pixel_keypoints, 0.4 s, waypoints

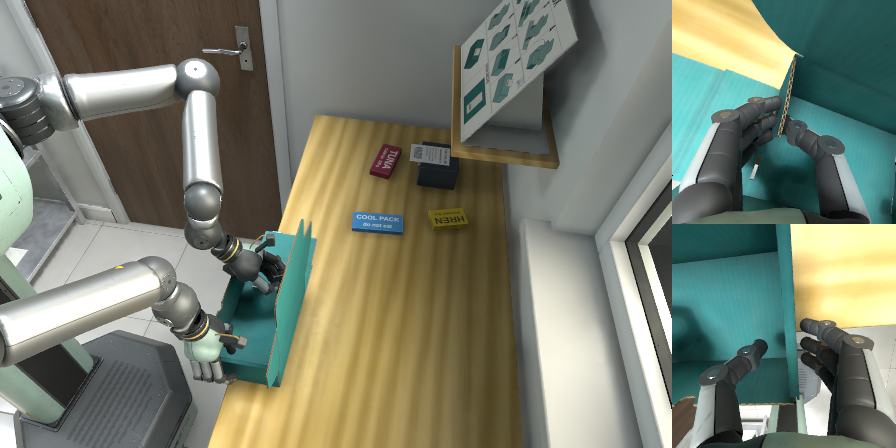R -231 288 1008, 21 64 74, -19 77 -61, 38, tips 0 -29 145, 23 27 146, 0 27 146, -23 27 146. L -134 146 1143, 63 55 54, 7 66 -75, 0, tips 0 1 142, 23 -10 145, 0 -15 146, -23 -19 146. Base. Camera 1810, 1 -65 -76

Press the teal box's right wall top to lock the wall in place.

R366640448400664455373716443t500488500i500514500m500513500r500513500 L406551501443594501443585501t500482488i500512495m500513494r500508498 B500500500
